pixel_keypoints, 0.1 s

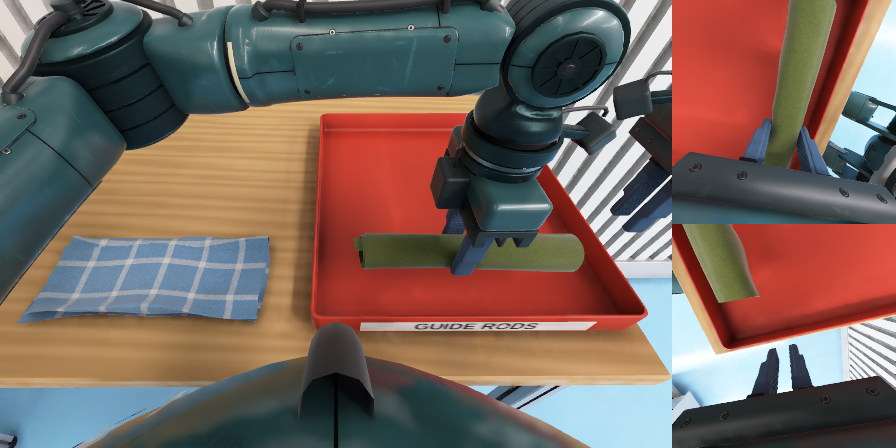R 345 -11 379, 0 65 76, 0 -76 65, 16. L 134 27 358, 0 66 75, 1 75 -66, 34. Base. Head 0 49. Camera 369, 0 -66 -75

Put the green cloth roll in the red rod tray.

R873348500802501500784468500 L644442591615582579606532560 B500500500
